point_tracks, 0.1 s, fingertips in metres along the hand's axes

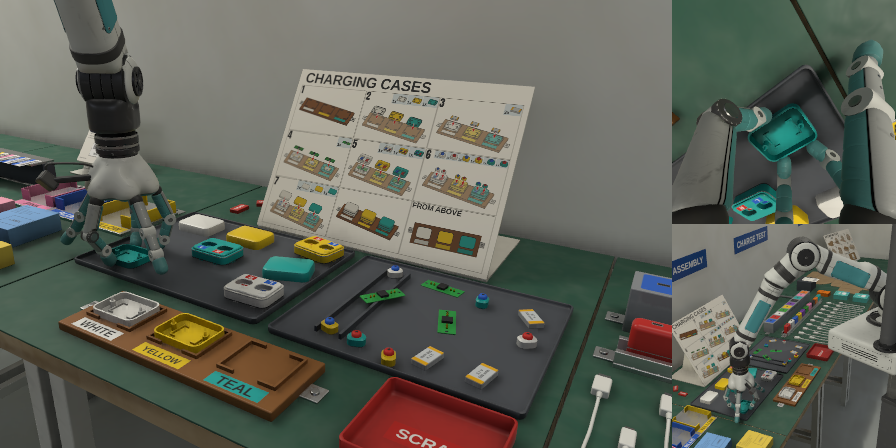R -316 38 890, -2 94 34, 52 -29 81, 56, tips 0 -36 146, 103 -33 138, 21 30 147, -21 29 146, -107 -35 135. Base. Camera 370, 2 -94 -35
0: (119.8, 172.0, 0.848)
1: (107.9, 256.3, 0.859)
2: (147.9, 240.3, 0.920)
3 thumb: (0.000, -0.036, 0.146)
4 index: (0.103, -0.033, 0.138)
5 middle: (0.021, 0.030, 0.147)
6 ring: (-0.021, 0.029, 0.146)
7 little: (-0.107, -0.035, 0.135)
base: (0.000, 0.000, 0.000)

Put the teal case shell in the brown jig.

0: (119.3, 165.0, 0.844)
1: (111.5, 248.1, 0.861)
2: (143.8, 235.6, 0.910)
3 thumb: (0.000, -0.032, 0.145)
4 index: (0.106, -0.034, 0.134)
5 middle: (0.020, 0.028, 0.146)
6 ring: (-0.019, 0.026, 0.145)
